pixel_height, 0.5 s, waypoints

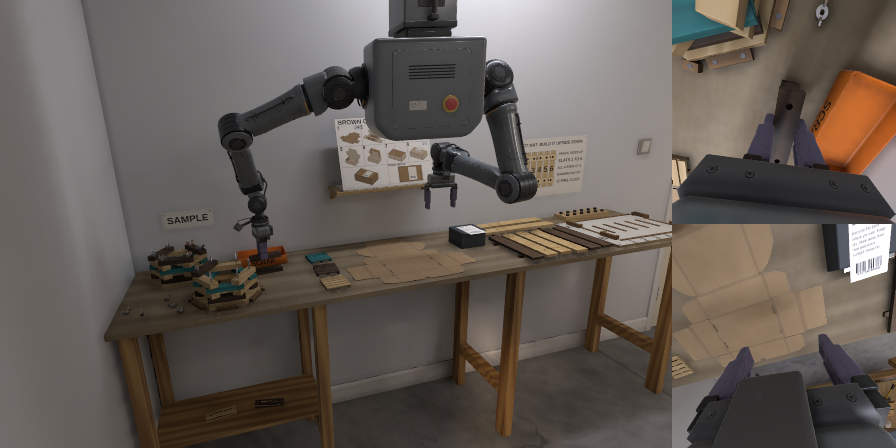R 395 390 1561, 0 100 0, 99 0 15, 94. L -312 544 1494, 0 100 0, -40 0 91, 29. Base. Camera 620, -1 28 96, 100 5 0

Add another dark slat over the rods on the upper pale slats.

R439204230 L248239164499574500491 B500500500
